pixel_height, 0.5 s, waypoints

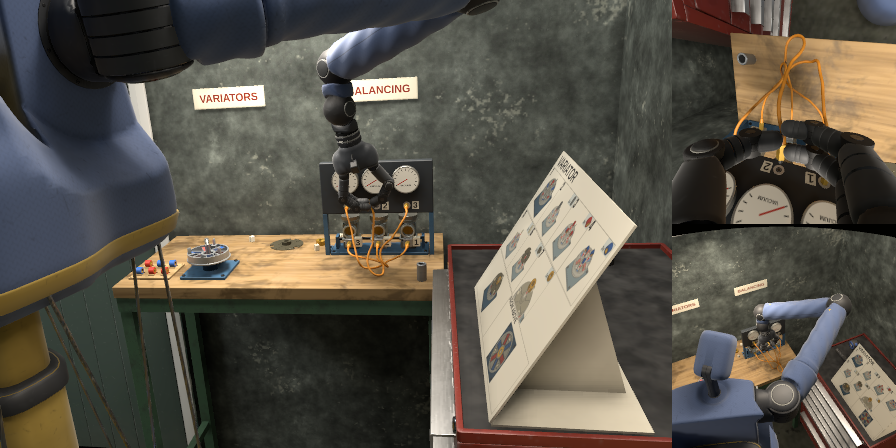R 59 412 1445, 23 96 15, -97 21 13, 0, tips 0 -13 159, 15 6 161, -15 10 160. Base. Camera 579, -2 30 95, 100 7 0

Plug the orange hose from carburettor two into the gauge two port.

R373213139494505490500t500518488i500485490m500484491 B500500499
